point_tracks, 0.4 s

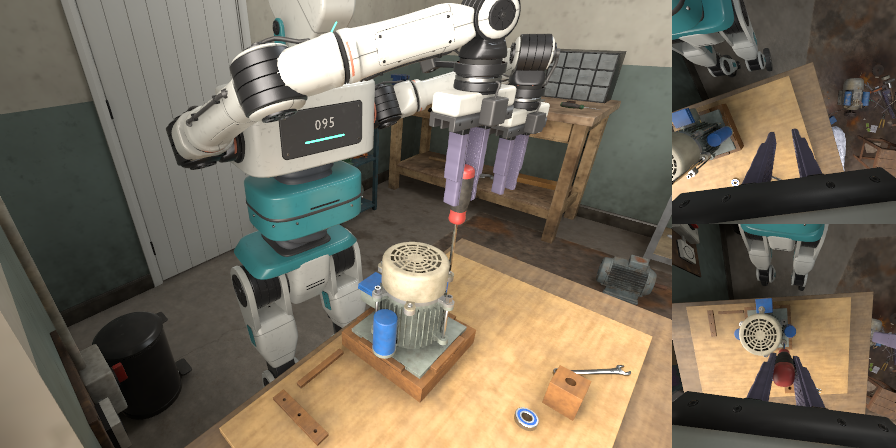R 205 -49 616, 2 87 49, 84 -28 47, 29. L 360 -83 800, 2 87 49, 83 -29 48, 30. Base. Camera 597, -2 -87 -49
0: (470.4, 119.8, 0.558)
1: (448.9, 196.8, 0.605)
2: (469.0, 189.6, 0.628)
10: (515.1, 128.4, 0.741)
11: (510.1, 181.5, 0.812)
12: (496.0, 187.1, 0.788)
base: (0.000, 0.000, 0.000)

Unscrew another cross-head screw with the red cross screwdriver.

0: (471.4, 119.7, 0.557)
1: (453.9, 192.4, 0.619)
2: (466.8, 193.4, 0.614)
10: (514.9, 128.4, 0.741)
11: (510.0, 181.4, 0.812)
12: (495.8, 187.1, 0.788)
